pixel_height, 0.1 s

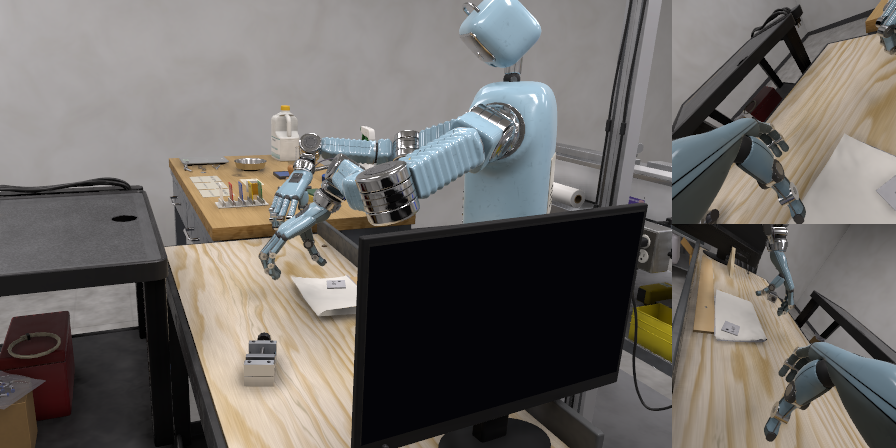R -97 466 1610, 12 99 10, -40 14 -90, 81, tips 16 40 127, 25 137 127, 6 138 127, -11 139 122, -28 141 106. L -76 467 1281, 28 96 1, 96 -28 1, 90, tips 16 -34 127, 25 -140 127, 6 -141 127, -11 -141 122, -28 -144 107. Camera 562, 1 27 96, 100 -3 0

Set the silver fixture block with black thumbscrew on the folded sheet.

R297225096500500500500t500500500i500500500m500500500r500500500l500501500 L291271099500499506497t500497500i500501500m500501500r500501500l500499500
